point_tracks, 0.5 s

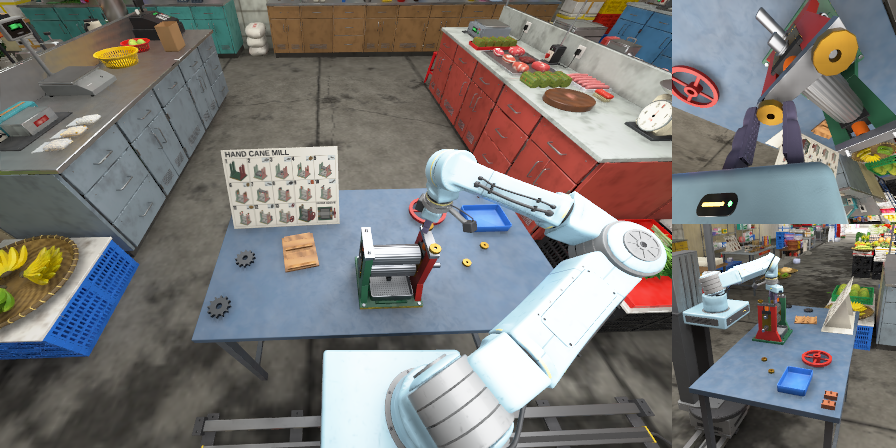R 247 10 689, 0 65 76, -57 62 -53, 27. Base. Head 0 49. Camera 779, 0 -65 -76
0: (439.0, 194.2, 0.598)
1: (428.7, 221.4, 0.701)
2: (422.2, 232.3, 0.676)
base: (0.000, 0.000, 0.000)
head: (-0.002, 0.860)

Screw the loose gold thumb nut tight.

0: (434.4, 190.2, 0.607)
1: (429.2, 223.8, 0.695)
2: (415.0, 222.1, 0.700)
